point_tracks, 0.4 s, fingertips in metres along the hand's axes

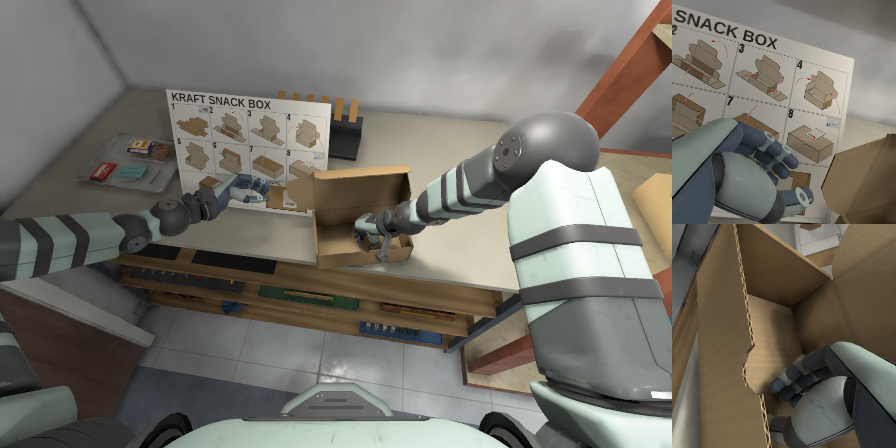R 77 49 763, 3 60 80, -73 -54 43, 22, tips 13 21 104, 18 55 105, 4 56 105, -10 58 102. L -165 -73 670, 90 14 42, 14 81 -56, 19, tips 13 -23 104, 18 -55 105, 4 -55 105, -10 -56 102. Base. Head 0 55. Camera 669, 0 -57 -82
0: (366.6, 213.0, 0.667)
1: (370.4, 246.1, 0.754)
2: (358.2, 237.2, 0.772)
3 thumb: (0.013, 0.021, 0.104)
4 index: (0.018, 0.055, 0.105)
5 middle: (0.004, 0.056, 0.105)
6 ring: (-0.010, 0.058, 0.102)
10: (207.3, 181.0, 0.619)
11: (263.5, 197.7, 0.659)
12: (263.5, 185.0, 0.681)
13 thumb: (0.013, -0.023, 0.104)
14 index: (0.018, -0.055, 0.105)
15 middle: (0.004, -0.055, 0.105)
16 ring: (-0.010, -0.056, 0.102)
base: (0.000, 0.000, 0.000)
head: (-0.002, 0.962)

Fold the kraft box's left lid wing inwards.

0: (366.3, 215.4, 0.673)
1: (371.7, 249.1, 0.757)
2: (357.5, 238.9, 0.779)
3 thumb: (0.012, 0.021, 0.104)
4 index: (0.018, 0.064, 0.107)
5 middle: (0.003, 0.061, 0.107)
10: (223.6, 181.0, 0.660)
11: (275.5, 196.9, 0.700)
12: (275.1, 184.7, 0.722)
